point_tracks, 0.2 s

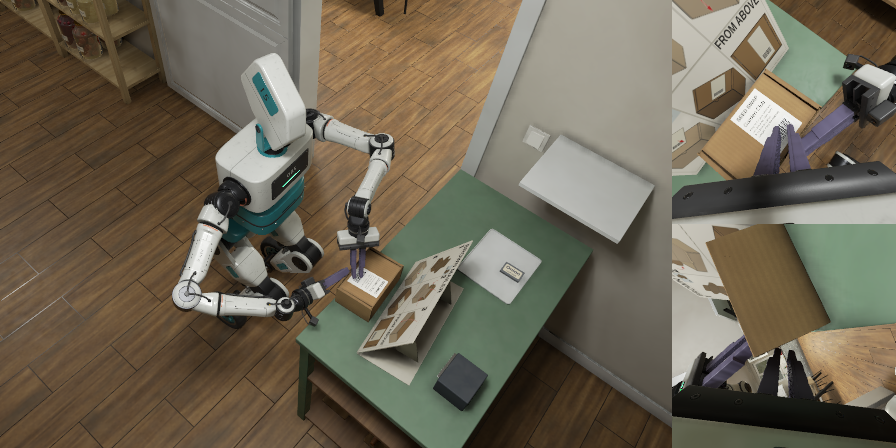R 27 165 1883, 73 -40 55, -50 24 83, 13. L 71 164 1839, 0 84 55, -98 11 -16, 13. Base. Camera 1666, 7 -60 -80
0: (316.5, 287.7, 1.817)
1: (345.4, 270.6, 1.870)
2: (340.5, 272.3, 1.897)
10: (357.1, 243.0, 1.773)
11: (351.5, 273.0, 1.836)
12: (361.2, 271.9, 1.841)
base: (0.000, 0.000, 0.000)

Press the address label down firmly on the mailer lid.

0: (310.1, 287.0, 1.809)
1: (342.5, 268.8, 1.845)
2: (331.7, 272.5, 1.906)
10: (358.3, 240.1, 1.760)
11: (346.7, 271.0, 1.821)
12: (368.2, 268.4, 1.833)
